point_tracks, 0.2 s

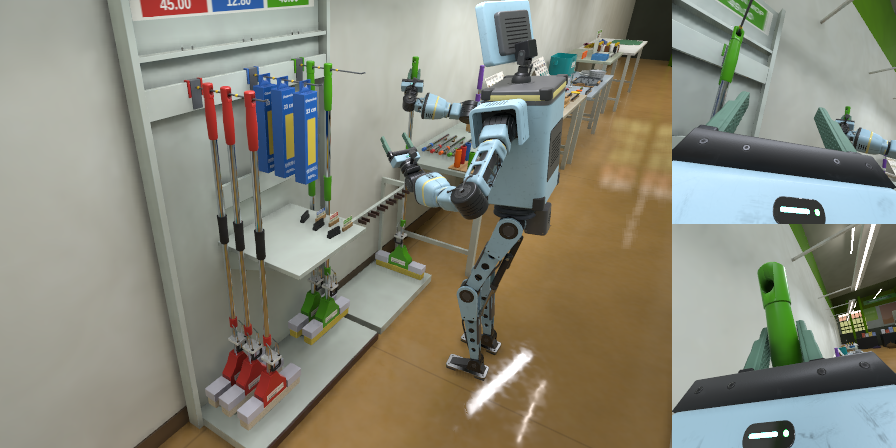R 417 -805 2553, 20 -89 41, 97 12 -23, 34. L 230 -340 1914, -38 -86 34, 88 -23 41, 92. Base. Camera 961, 0 -89 -46
0: (410.7, 88.3, 2.504)
1: (408.8, 70.4, 2.560)
2: (419.1, 70.9, 2.547)
10: (406.0, 161.9, 1.873)
11: (404.6, 134.9, 1.937)
12: (381.1, 139.3, 1.891)
base: (0.000, 0.000, 0.000)

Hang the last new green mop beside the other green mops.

0: (410.7, 87.9, 2.504)
1: (412.1, 70.2, 2.555)
2: (415.9, 70.3, 2.550)
